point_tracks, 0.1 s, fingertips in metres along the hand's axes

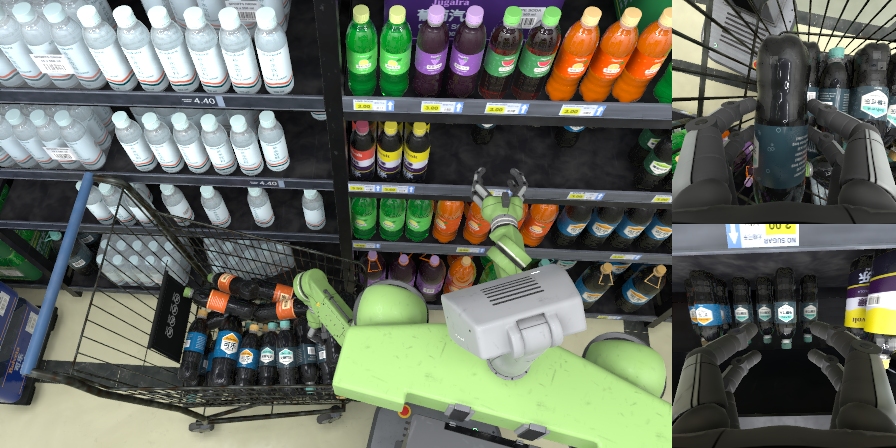R 399 -114 1442, 8 -74 67, -100 -4 8, 59, tips 19 -37 147, 18 38 147, -18 38 146, -18 -37 147. L -13 332 1741, 22 67 71, -97 21 10, 53, tips 19 32 146, 18 -37 146, -18 -39 146, -18 33 147. Base. Camera 2432, -5 -46 -88
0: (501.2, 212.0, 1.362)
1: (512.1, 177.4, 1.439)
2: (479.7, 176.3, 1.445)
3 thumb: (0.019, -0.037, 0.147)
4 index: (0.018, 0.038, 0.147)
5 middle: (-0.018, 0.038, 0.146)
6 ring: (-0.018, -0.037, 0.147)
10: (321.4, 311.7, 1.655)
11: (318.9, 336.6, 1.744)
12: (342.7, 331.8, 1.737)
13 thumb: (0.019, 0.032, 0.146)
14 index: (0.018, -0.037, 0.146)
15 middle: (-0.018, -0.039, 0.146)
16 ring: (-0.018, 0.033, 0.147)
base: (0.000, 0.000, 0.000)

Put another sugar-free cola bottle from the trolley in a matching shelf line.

0: (501.3, 212.1, 1.362)
1: (512.2, 177.4, 1.439)
2: (479.7, 176.3, 1.445)
10: (319.0, 305.7, 1.627)
11: (319.2, 330.9, 1.715)
12: (338.6, 327.0, 1.709)
13 thumb: (0.019, -0.002, 0.132)
14 index: (0.018, 0.012, 0.126)
15 middle: (-0.018, 0.013, 0.124)
16 ring: (-0.018, -0.018, 0.121)
